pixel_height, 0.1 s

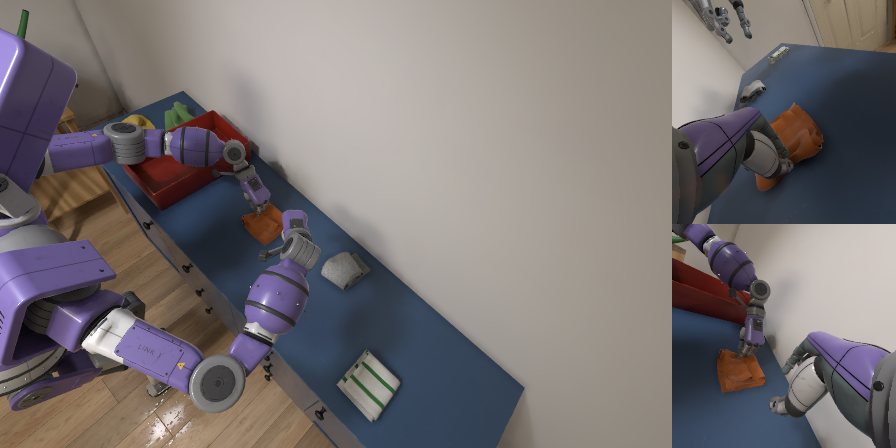R -1 818 484, -3 97 25, -9 -25 96, 24, tips 15 19 124, 15 74 125, 6 43 75, -10 40 66. L -117 982 654, 4 100 -4, -73 6 68, 0, tips 15 -40 124, 17 -54 126, 6 -45 63, -10 -43 56. Base. Camera 1000, 14 83 53, 99 -16 0

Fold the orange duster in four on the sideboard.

R288231182t500500500m500500500r500500500 L256209027500500500500t502480492i503520491m500500500r500500501 B500500500
